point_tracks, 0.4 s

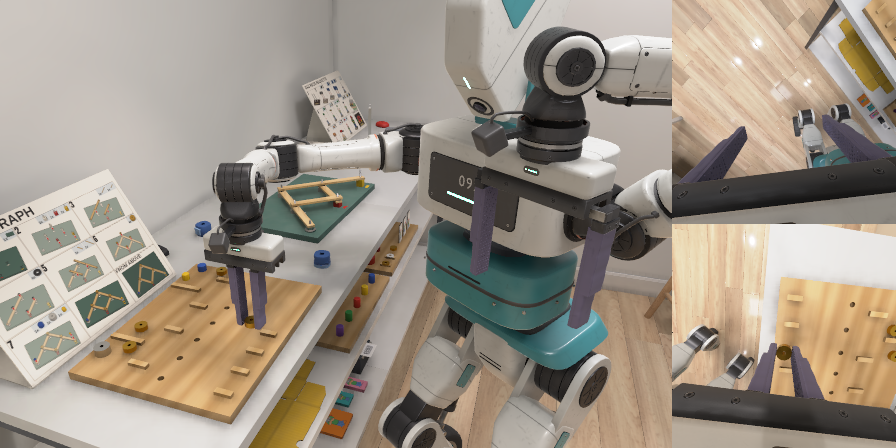R -151 168 919, 2 90 43, -93 -15 34, 25. L 226 75 614, 2 90 43, -57 -34 75, 128. Base. Camera 1442, -2 -90 -43
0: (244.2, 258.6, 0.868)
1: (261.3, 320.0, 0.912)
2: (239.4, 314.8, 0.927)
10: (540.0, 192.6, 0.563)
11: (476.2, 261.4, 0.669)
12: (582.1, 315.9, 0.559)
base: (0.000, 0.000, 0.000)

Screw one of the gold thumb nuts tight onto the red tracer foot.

0: (244.2, 258.6, 0.868)
1: (255.2, 318.6, 0.916)
2: (245.3, 316.2, 0.923)
base: (-0.013, 0.000, 0.000)
